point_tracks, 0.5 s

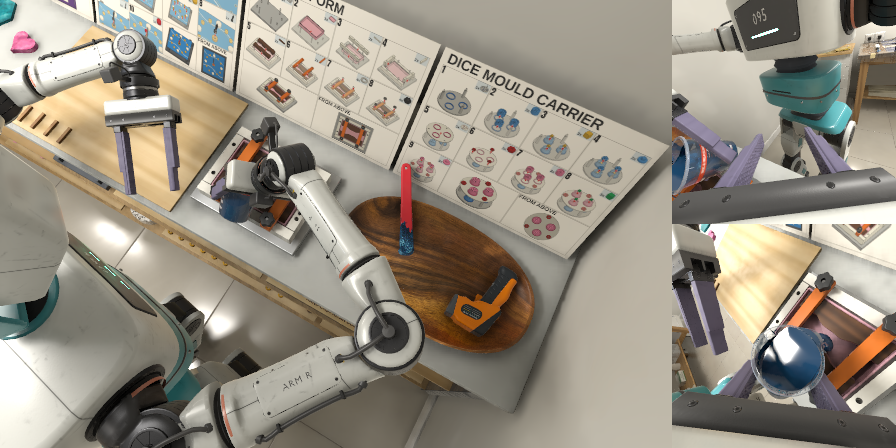R -202 -57 932, -51 13 85, 86 11 50, 72. L -354 -72 889, 9 99 8, -100 9 5, 75. Base. Camera 962, 0 -33 -94
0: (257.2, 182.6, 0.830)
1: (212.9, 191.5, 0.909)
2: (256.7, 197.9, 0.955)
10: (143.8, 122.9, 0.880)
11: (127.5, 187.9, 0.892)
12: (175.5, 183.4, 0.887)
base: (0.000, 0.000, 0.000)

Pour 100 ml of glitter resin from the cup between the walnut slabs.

0: (259.6, 180.8, 0.834)
1: (215.1, 191.7, 0.910)
2: (254.1, 199.3, 0.954)
10: (143.7, 122.9, 0.880)
11: (127.5, 187.9, 0.891)
12: (175.4, 183.5, 0.887)
